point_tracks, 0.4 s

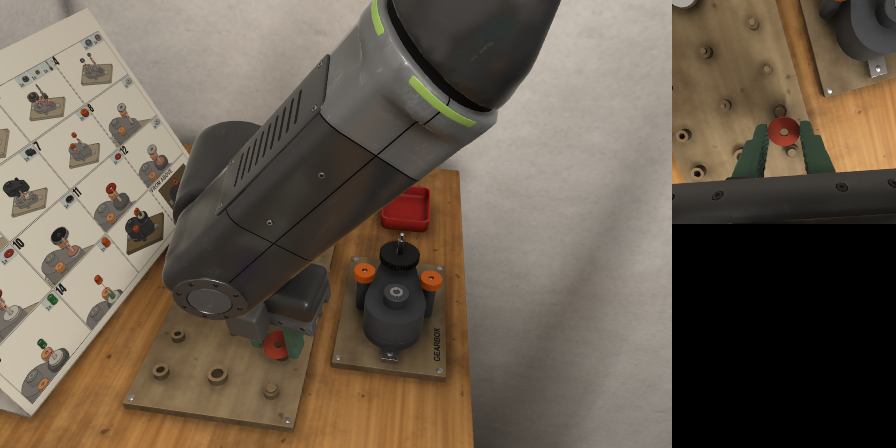R -61 118 581, 5 65 76, 94 23 -25, 30. Camera 498, 2 -79 -61
0: (258.1, 269.3, 0.491)
1: (253.7, 331.6, 0.588)
2: (298.6, 345.3, 0.575)

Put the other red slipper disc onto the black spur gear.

0: (321.2, 182.0, 0.500)
1: (305.7, 266.8, 0.589)
2: (344.8, 274.6, 0.580)
